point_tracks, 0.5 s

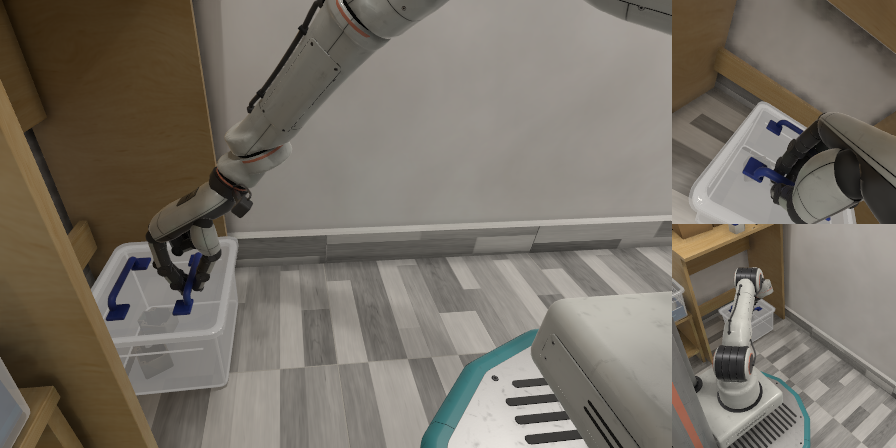R -261 106 701, -4 86 50, -100 0 -8, 0, tips 22 57 174, 31 75 177, 8 73 176, -15 61 79, -31 60 72. Camera 683, 3 -83 -55
0: (179.9, 224.6, 0.641)
1: (196.1, 281.7, 0.702)
2: (184.7, 281.9, 0.701)
3: (0.022, 0.057, 0.174)
4: (0.031, 0.075, 0.177)
5: (0.008, 0.073, 0.176)
6: (-0.015, 0.061, 0.079)
7: (-0.031, 0.060, 0.072)

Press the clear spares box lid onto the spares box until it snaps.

0: (180.1, 225.5, 0.642)
1: (196.7, 282.4, 0.703)
2: (185.3, 282.6, 0.702)
3: (0.022, 0.061, 0.173)
4: (0.031, 0.073, 0.176)
5: (0.007, 0.071, 0.175)
6: (-0.015, 0.062, 0.079)
